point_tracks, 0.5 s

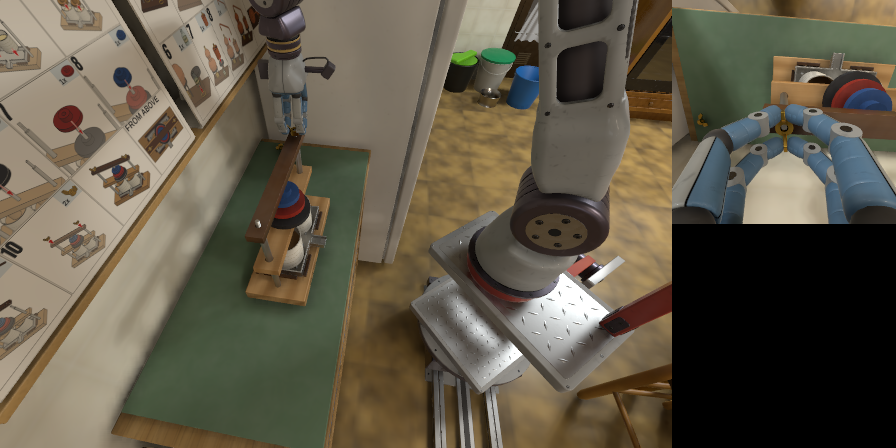R -92 -215 665, 0 62 78, -7 78 -62, 1, tips 18 -9 146, 18 8 147, -18 10 147, -18 -8 147. Base. Camera 688, 0 -61 -79
0: (286.2, 68.6, 0.571)
1: (293.8, 121.7, 0.671)
2: (292.3, 127.3, 0.658)
3: (0.018, -0.009, 0.146)
4: (0.018, 0.008, 0.147)
5: (-0.018, 0.010, 0.147)
6: (-0.018, -0.008, 0.147)
base: (0.000, 0.000, 0.000)

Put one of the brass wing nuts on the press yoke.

0: (286.5, 68.7, 0.571)
1: (300.6, 122.9, 0.669)
2: (285.7, 126.3, 0.661)
3: (0.018, -0.016, 0.146)
4: (0.018, 0.015, 0.146)
5: (-0.018, 0.016, 0.146)
6: (-0.018, -0.015, 0.146)
